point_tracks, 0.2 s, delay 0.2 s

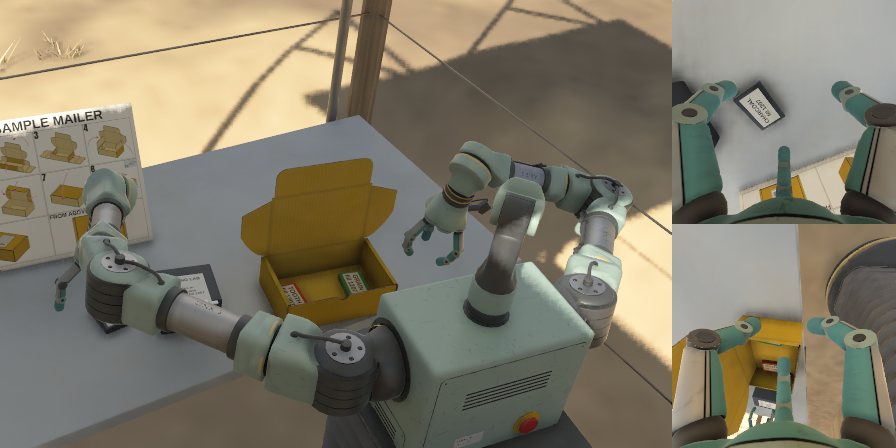R 186 50 1837, -32 67 67, -11 68 -73, 60, tips 0 -38 147, 33 19 147, -33 19 147. L -466 140 1704, -27 82 50, -74 16 -65, 115, tips 0 66 146, 57 -32 147, -57 -32 147. Base. Camera 1291, 12 -78 -62
0: (448.5, 207.2, 1.756)
1: (425.6, 233.9, 1.866)
2: (424.4, 260.7, 1.808)
3: (0.000, -0.038, 0.147)
4: (0.033, 0.019, 0.147)
5: (-0.033, 0.019, 0.147)
10: (100.2, 245.4, 1.644)
11: (58.2, 303.7, 1.660)
12: (123.2, 288.9, 1.748)
13: (0.000, 0.066, 0.146)
14: (0.057, -0.032, 0.147)
15: (-0.057, -0.032, 0.147)
base: (0.000, 0.000, 0.000)

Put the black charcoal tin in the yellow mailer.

0: (448.3, 207.2, 1.757)
1: (425.5, 233.9, 1.866)
2: (424.2, 260.7, 1.808)
3: (0.000, -0.038, 0.146)
10: (102.1, 260.0, 1.666)
11: (68.0, 316.2, 1.691)
12: (118.1, 303.5, 1.762)
13: (0.000, 0.055, 0.147)
14: (0.047, -0.027, 0.148)
15: (-0.046, -0.026, 0.148)
